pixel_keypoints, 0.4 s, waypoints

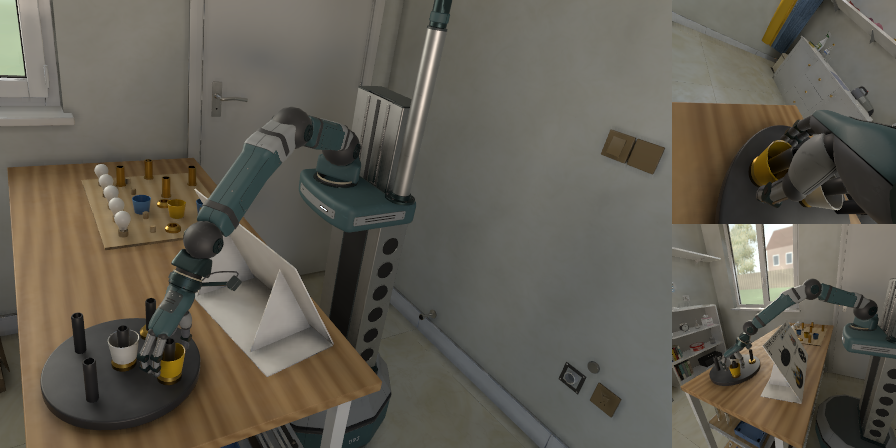R -327 260 989, -14 88 44, -42 35 -83, 71, tips 16 4 125, 21 89 126, 4 90 126. Base. Camera 796, 14 -88 -44

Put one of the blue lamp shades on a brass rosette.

R333591482348651481317686485t500500500i500501500m500500500 B500500500
